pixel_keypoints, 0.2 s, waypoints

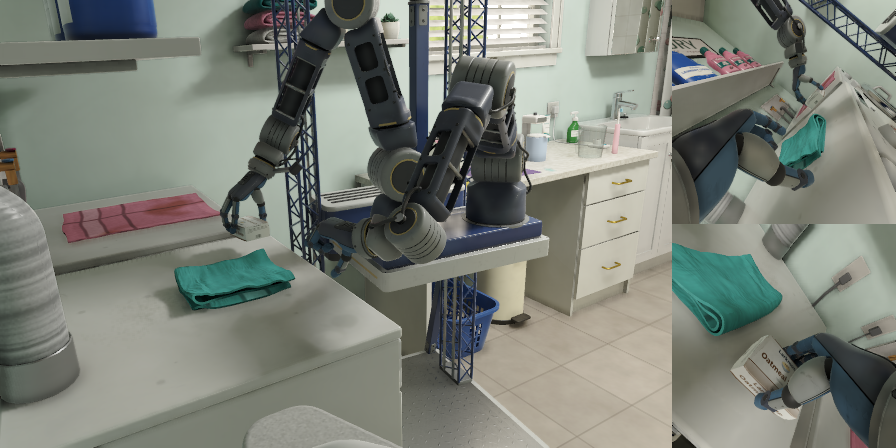R -199 0 1174, 5 95 31, -82 21 -53, 62, tips 13 4 105, 17 79 107, 3 78 105, -10 78 102. L -25 59 937, -45 65 61, 65 71 -28, 41, tips 13 -3 104, 12 -76 105, 5 -37 62, -8 -34 55. Camera 427, -5 -95 -31

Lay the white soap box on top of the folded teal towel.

R406421500425494497398503503t501509500i500497500m500500500r500500500 L516480501t499500500i500500500m499500500r499500500
